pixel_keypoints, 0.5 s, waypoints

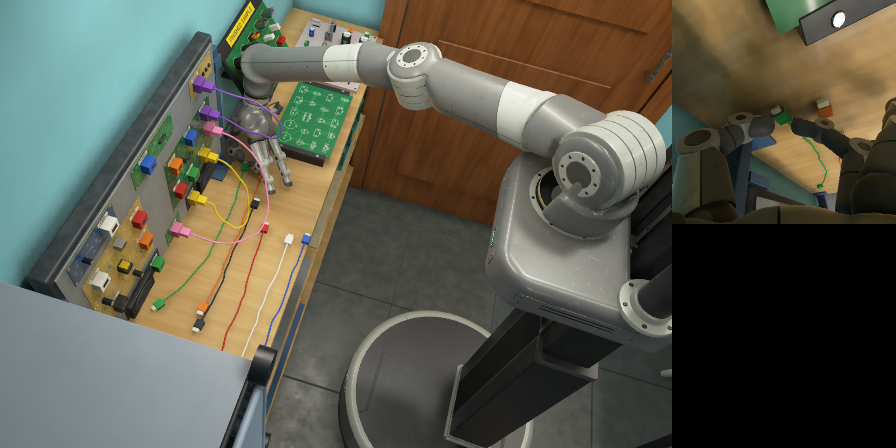R -233 -155 1438, -23 75 62, 74 55 -38, 18, tips 0 -23 156, 30 122 159, 0 18 158, -30 122 159. Base. Camera 1946, 11 -55 -83

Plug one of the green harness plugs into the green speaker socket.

R418355505406407506418421504t500497501i500503497m500505502r500502498 B500500501
